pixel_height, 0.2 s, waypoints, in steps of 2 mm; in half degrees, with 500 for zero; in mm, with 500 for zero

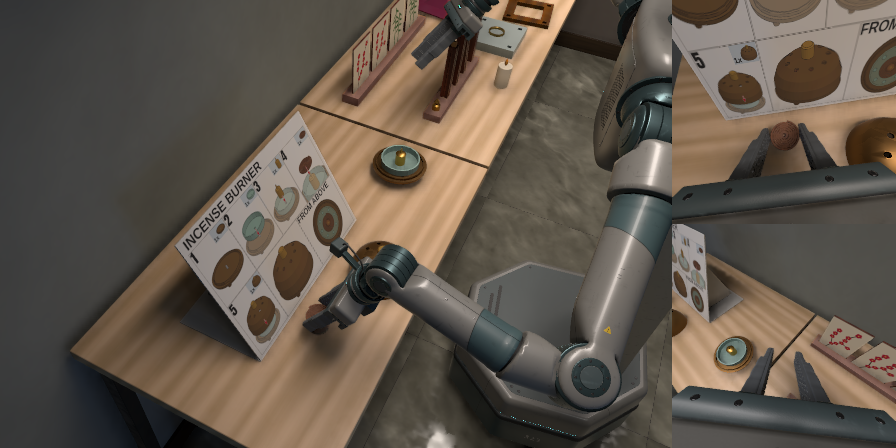R 231 858 1339, -65 75 -14, -10 9 99, 39. L -9 1024 689, -47 85 25, 47 0 88, 54. Camera 1867, 2 74 67, 100 -3 0

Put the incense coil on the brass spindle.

R418057505500500500500 L320297436500500500498
